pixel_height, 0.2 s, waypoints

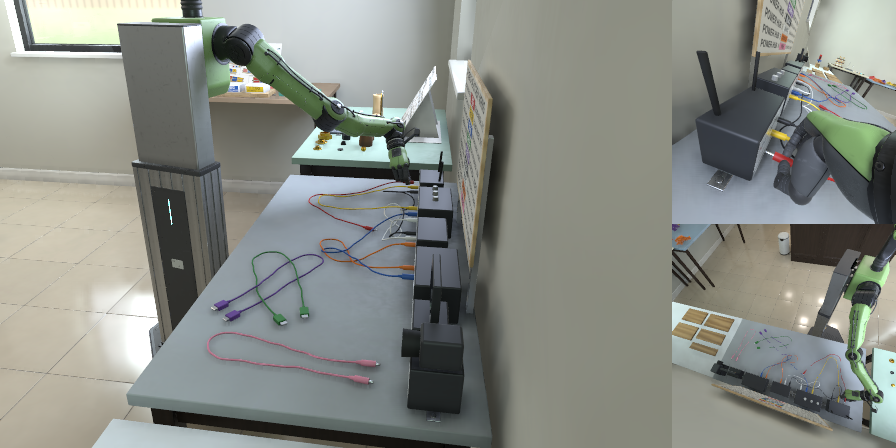R 253 630 1748, 29 94 -16, -20 -11 -97, 0, tips 18 36 105, 19 56 107, 7 45 63, -10 43 55. Base. Camera 663, 0 41 91, 100 0 0

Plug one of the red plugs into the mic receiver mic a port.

R407184032500500500501t501506497i502492495m500500499r500500500 B500500500
